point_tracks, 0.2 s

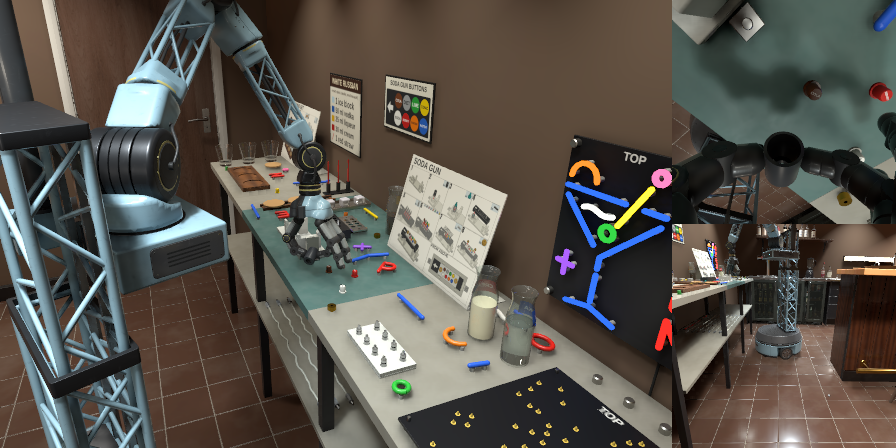R -66 91 1358, 2 98 19, 94 5 -35, 27, tips 0 -27 158, 30 94 177, 0 23 160, -30 95 177. Base. Camera 1554, 0 -93 -37
0: (309.8, 213.4, 1.335)
1: (303.6, 255.2, 1.367)
2: (319.0, 256.4, 1.350)
3: (0.000, -0.027, 0.158)
4: (0.030, 0.094, 0.177)
5: (0.000, 0.023, 0.160)
6: (-0.030, 0.095, 0.177)
base: (0.000, 0.000, 0.000)

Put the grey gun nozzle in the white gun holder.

0: (307.0, 214.3, 1.324)
1: (305.5, 255.8, 1.361)
2: (316.6, 255.8, 1.353)
3: (0.000, -0.024, 0.156)
5: (0.000, 0.018, 0.158)
